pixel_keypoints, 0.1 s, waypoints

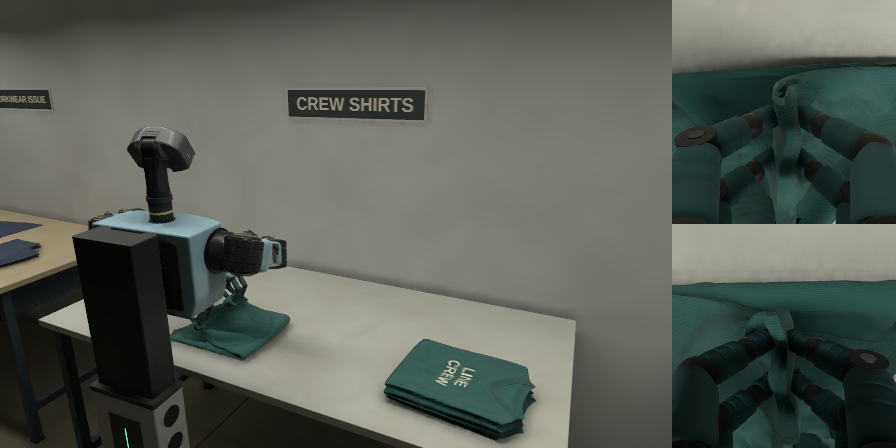R -455 320 1626, 16 96 21, -87 4 49, 3, tips 19 -12 129, 19 7 128, -19 9 129, -19 -10 129. L -370 269 1781, 22 96 19, 86 -10 -50, 5, tips 19 13 129, 19 -9 128, -19 -9 128, -19 11 129. Base. Camera 865, -2 -95 -30

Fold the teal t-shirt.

R355598508364648510361648507t500522488i500470479m500468478r500532478 L388569508399614509396614506t500478488i500530480m500530479r500468478 B500501500
